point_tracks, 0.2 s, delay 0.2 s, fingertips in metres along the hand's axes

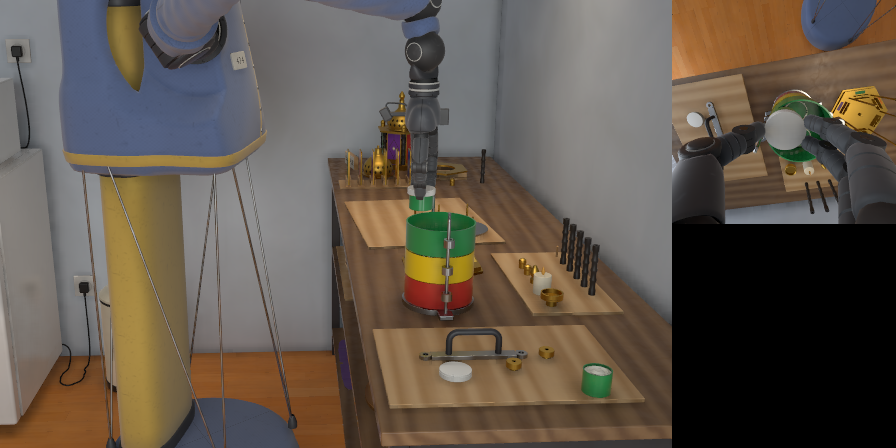R 172 -80 1686, 1 96 29, 18 -28 94, 48, tips 0 -36 177, 15 35 178, -15 35 178. Base. Camera 677, 0 -96 -29
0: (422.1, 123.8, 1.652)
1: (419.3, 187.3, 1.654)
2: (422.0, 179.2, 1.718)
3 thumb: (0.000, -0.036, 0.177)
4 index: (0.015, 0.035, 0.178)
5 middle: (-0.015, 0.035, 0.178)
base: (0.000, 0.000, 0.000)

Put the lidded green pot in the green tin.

0: (425.3, 133.1, 1.679)
1: (422.8, 194.5, 1.690)
2: (424.8, 187.8, 1.740)
3 thumb: (0.000, -0.027, 0.175)
4 index: (0.015, 0.027, 0.177)
5 middle: (-0.015, 0.029, 0.177)
